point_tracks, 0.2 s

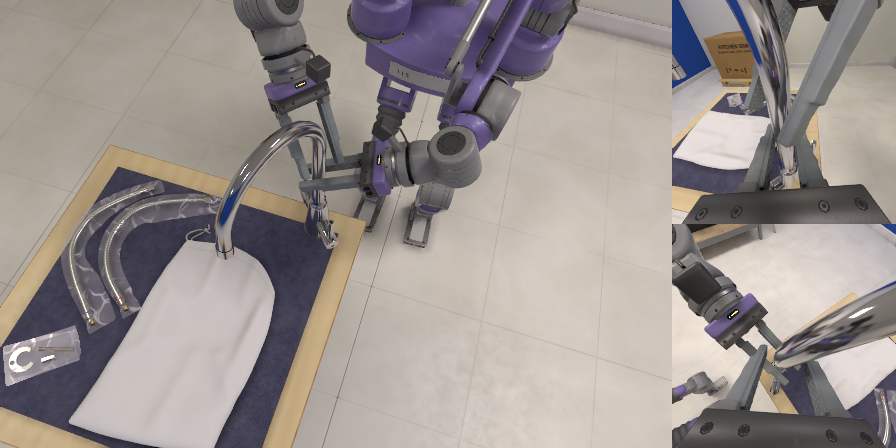R -23 -93 772, 27 83 49, -85 44 -28, 48. L -45 -76 825, -92 9 37, 11 -87 47, 22. Camera 931, 4 -47 -88
0: (295.7, 87.1, 0.714)
1: (338.7, 153.4, 0.782)
2: (300.5, 171.5, 0.763)
10: (377.5, 167.1, 0.780)
11: (309.2, 165.9, 0.835)
12: (305.8, 187.3, 0.815)

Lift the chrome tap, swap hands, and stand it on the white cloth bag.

0: (296.1, 86.8, 0.714)
1: (328.1, 158.3, 0.777)
2: (312.3, 165.7, 0.769)
10: (378.5, 165.9, 0.779)
11: (309.0, 170.3, 0.827)
12: (307.4, 180.4, 0.818)
